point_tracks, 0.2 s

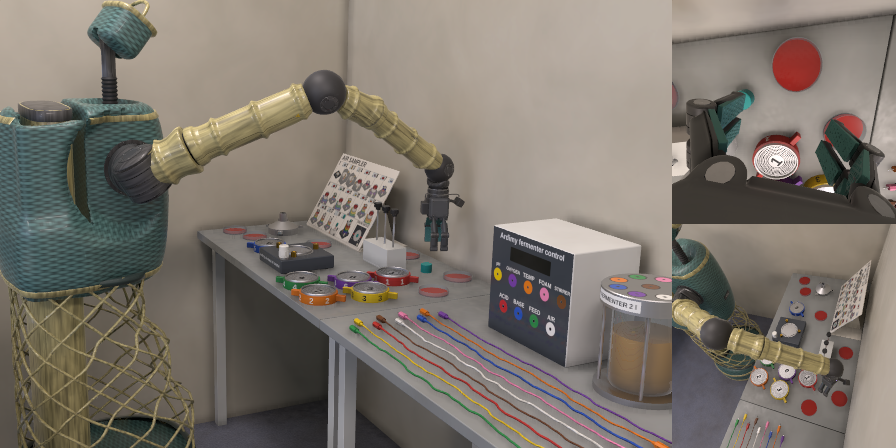R 299 60 2671, -2 97 23, 5 24 -97, 99. Base. Camera 780, 2 -97 -23
0: (436.6, 204.0, 2.642)
1: (431.6, 238.1, 2.728)
2: (438.1, 248.3, 2.613)
base: (0.000, 0.000, 0.000)

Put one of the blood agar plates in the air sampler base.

0: (445.8, 211.7, 2.645)
1: (437.6, 245.4, 2.731)
2: (450.9, 256.1, 2.618)
